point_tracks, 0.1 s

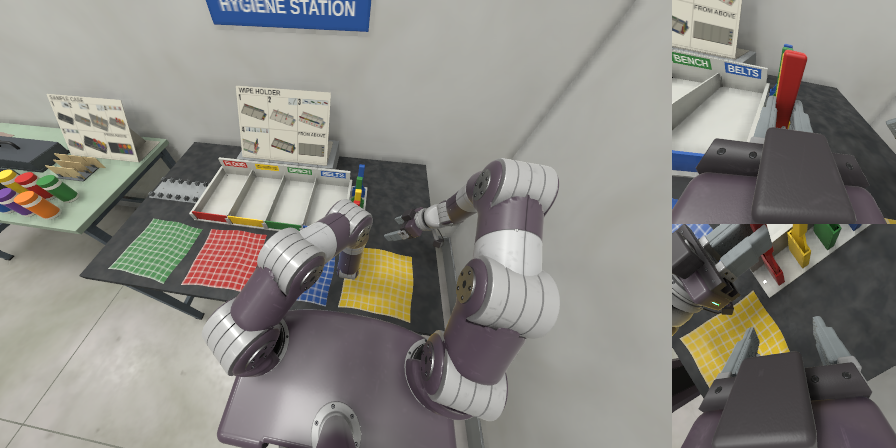R 211 17 812, -48 22 85, 55 -67 49, 79. L 75 -33 861, 16 -80 58, 99 13 -10, 23. Base. Camera 805, 0 -58 -82
0: (420.0, 220.2, 0.711)
1: (387.3, 237.3, 0.788)
2: (399.0, 218.7, 0.837)
10: (350.9, 240.8, 0.792)
11: (360.1, 215.0, 0.858)
12: (349.0, 213.6, 0.863)
base: (0.000, 0.000, 0.000)

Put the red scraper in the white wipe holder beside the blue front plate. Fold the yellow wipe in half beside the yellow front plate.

0: (420.1, 220.2, 0.711)
1: (387.4, 237.3, 0.788)
2: (399.0, 218.7, 0.837)
10: (350.9, 241.7, 0.797)
11: (358.9, 215.8, 0.864)
12: (350.4, 214.8, 0.867)
